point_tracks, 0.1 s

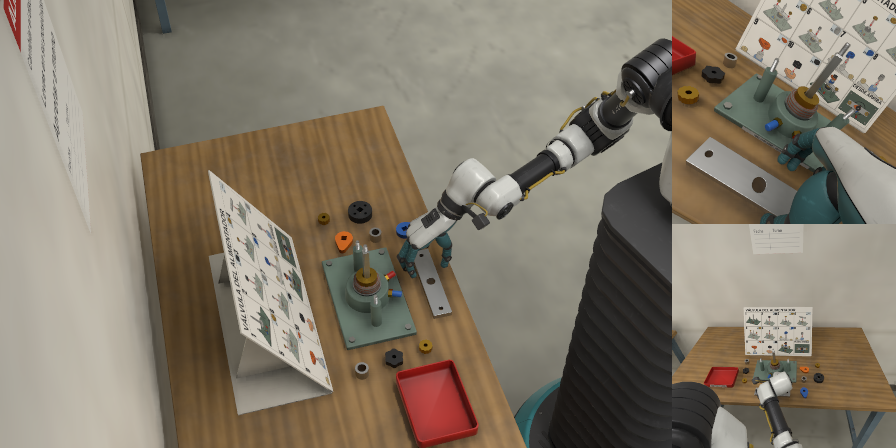R 198 91 1952, 9 77 64, -97 22 -13, 57, tips 15 10 124, 23 82 125, 6 82 125, -10 42 60, -22 40 54. Base. Camera 1562, -5 -67 -74
0: (425.6, 222.8, 1.875)
1: (443.8, 261.4, 1.957)
2: (409.7, 269.4, 1.947)
3: (0.015, 0.010, 0.124)
4: (0.023, 0.082, 0.125)
5: (0.006, 0.082, 0.125)
6: (-0.010, 0.042, 0.060)
7: (-0.022, 0.040, 0.054)
base: (0.000, 0.000, 0.000)

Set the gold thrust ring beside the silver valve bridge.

0: (422.2, 207.1, 1.840)
1: (441.3, 246.1, 1.923)
2: (408.4, 257.1, 1.908)
3: (0.015, 0.011, 0.124)
5: (0.006, 0.083, 0.125)
6: (-0.010, 0.040, 0.064)
7: (-0.021, 0.039, 0.058)
